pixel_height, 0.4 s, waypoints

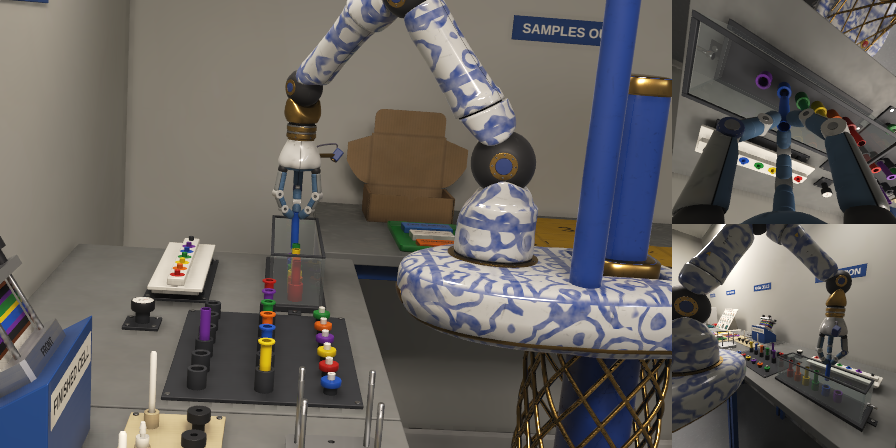R -52 373 1830, 1 100 0, 6 0 -100, 10, tips 0 -13 146, 11 6 146, -13 7 146. Base. Camera 512, 2 21 98, 100 -7 0

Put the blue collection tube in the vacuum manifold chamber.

R296219122500500501490t500507496i491494495m509495495 B500500500
